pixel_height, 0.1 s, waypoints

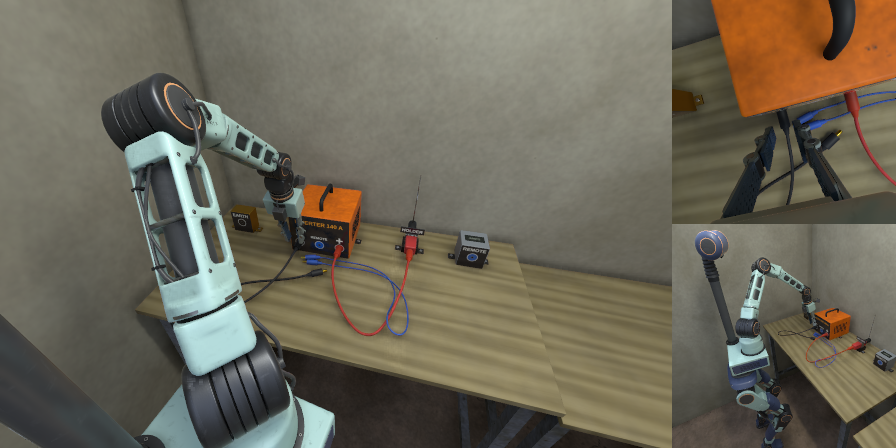R -137 600 744, 6 97 22, 97 0 -25, 32. Base. Camera 700, -1 60 80, 100 1 0

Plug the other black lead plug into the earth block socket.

R295236098501512499500 B500500500
